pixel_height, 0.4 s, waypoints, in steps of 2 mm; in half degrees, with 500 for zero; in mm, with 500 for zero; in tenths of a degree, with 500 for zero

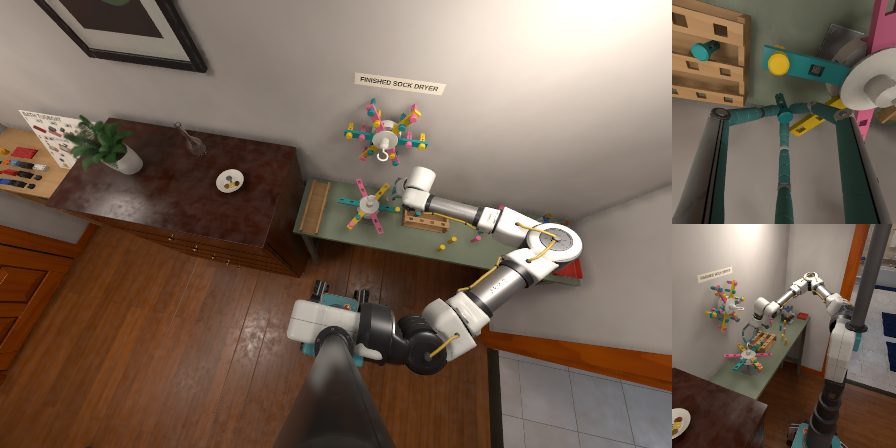R 266 919 500, -4 94 33, -88 -19 44, 17, tips 0 -13 198, 14 8 199, -13 8 199. Base. Camera 1850, 0 93 36, 100 0 0

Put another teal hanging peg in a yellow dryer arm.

R383187493490442500485t500516494i476487489m521487490 B500500500
